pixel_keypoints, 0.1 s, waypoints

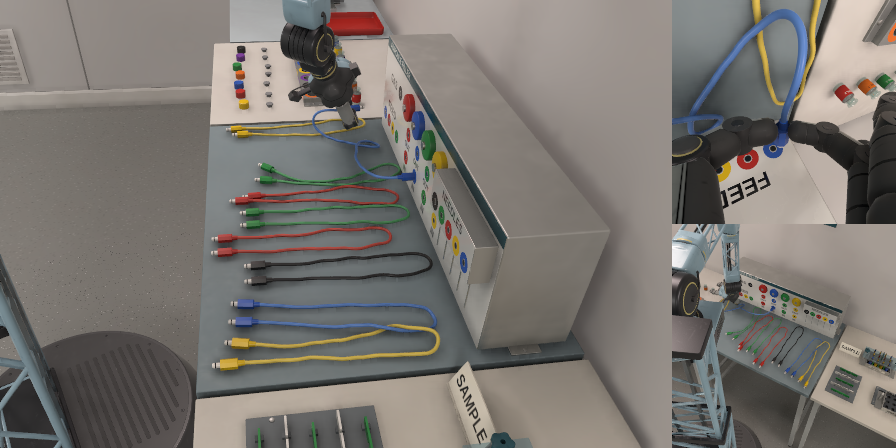R 34 -277 1408, 33 30 90, -23 -90 38, 9, tips 0 -18 158, 30 103 174, 0 14 160, -30 94 176. Camera 1566, 3 -79 -62

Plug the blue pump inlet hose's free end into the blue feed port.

R501297512517339512516330510t500525483i500504498m500463470r500499501
